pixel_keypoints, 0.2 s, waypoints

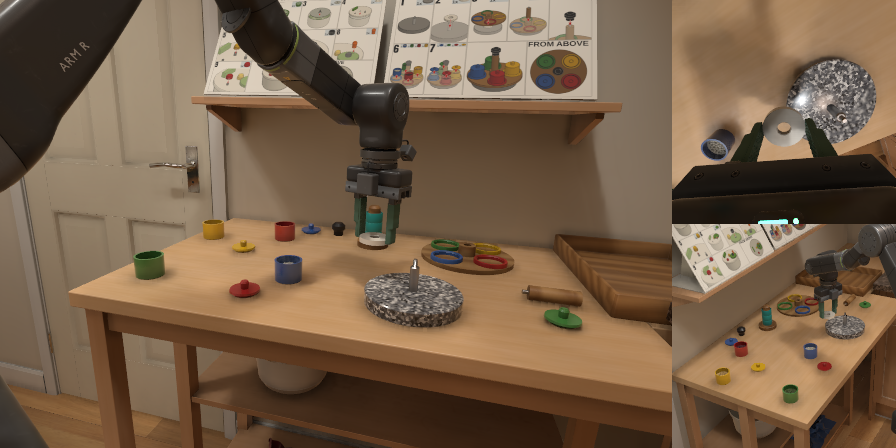R 72 17 724, -4 97 26, 78 19 -59, 55. Base. Camera 1168, 3 -97 -25

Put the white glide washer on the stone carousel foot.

R567412446546510444578521451 B500500500
